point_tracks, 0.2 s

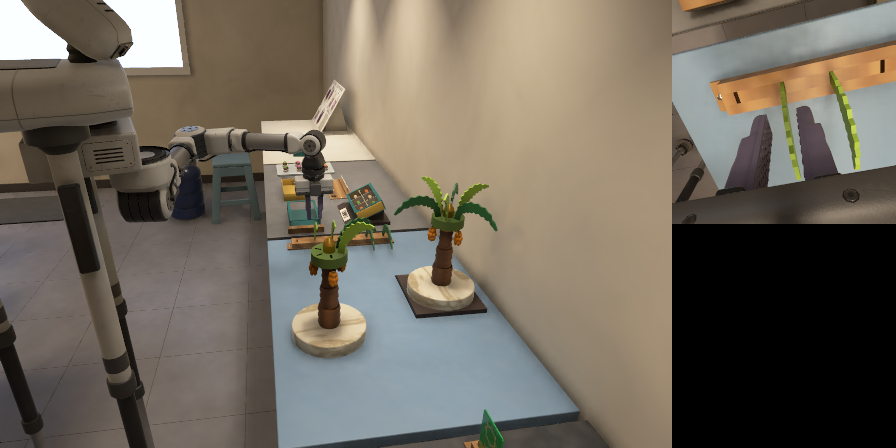R -66 -28 1428, 0 91 41, 99 -7 15, 22. Base. Camera 674, 0 -91 -41
0: (312.7, 176.3, 1.379)
1: (306.6, 214.2, 1.425)
2: (320.3, 213.3, 1.431)
base: (0.000, 0.000, 0.000)

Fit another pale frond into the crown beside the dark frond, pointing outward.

0: (312.7, 186.3, 1.391)
1: (306.7, 223.5, 1.437)
2: (320.2, 222.6, 1.443)
